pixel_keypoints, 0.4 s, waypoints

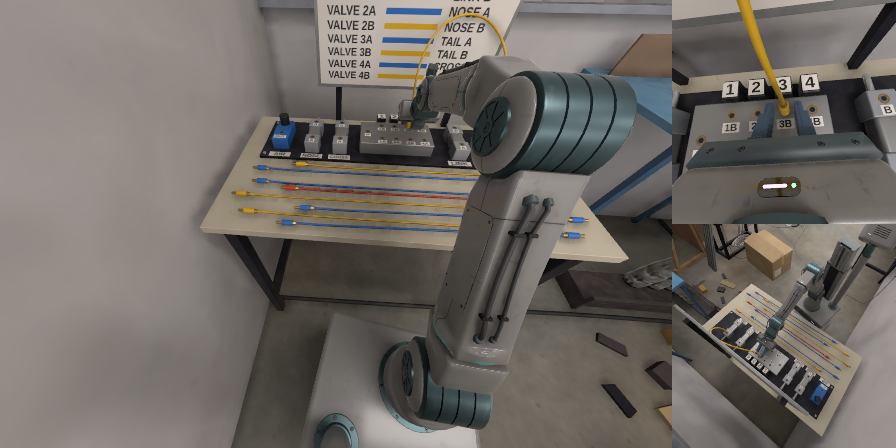R 243 -337 732, 6 -18 98, 100 7 -5, 28. Base. Camera 454, 0 -61 -79

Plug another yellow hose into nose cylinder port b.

R593293326569325359586333359 B500500500
